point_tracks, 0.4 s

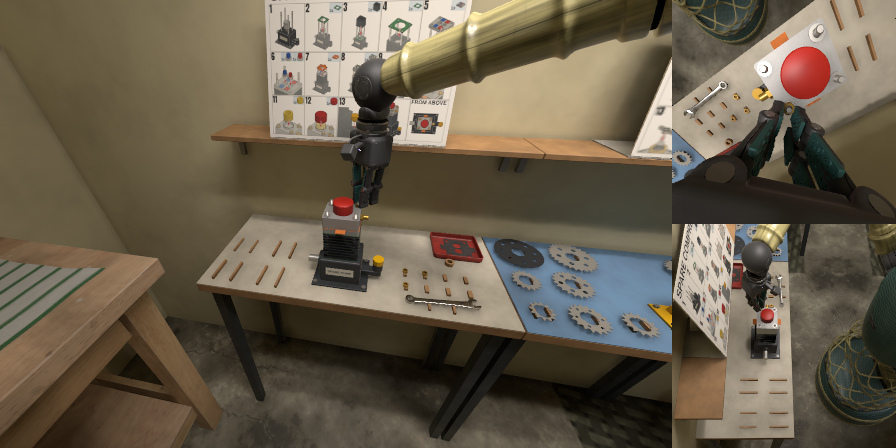R 70 -64 599, -1 82 57, -52 -50 69, 12. Camera 509, 0 -82 -57
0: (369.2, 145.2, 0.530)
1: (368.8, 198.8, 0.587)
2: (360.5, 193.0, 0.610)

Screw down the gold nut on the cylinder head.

0: (370.7, 147.2, 0.520)
1: (366.4, 200.7, 0.580)
2: (366.0, 196.4, 0.597)
